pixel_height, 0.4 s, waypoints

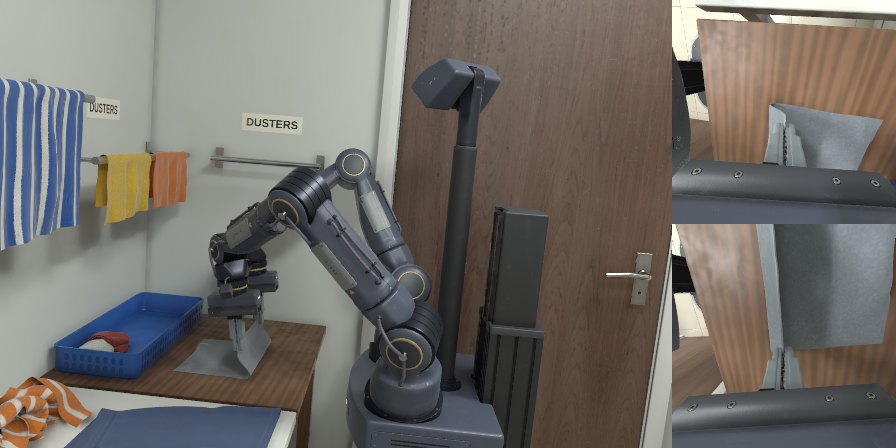R -164 476 1576, 15 99 -1, -99 15 8, 2. L -183 476 1365, 15 99 -1, -98 15 9, 2. Base. Camera 552, 1 13 99, 100 -8 0

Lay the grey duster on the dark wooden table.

R249323060499500488499 L228349060499500488499 B500500500
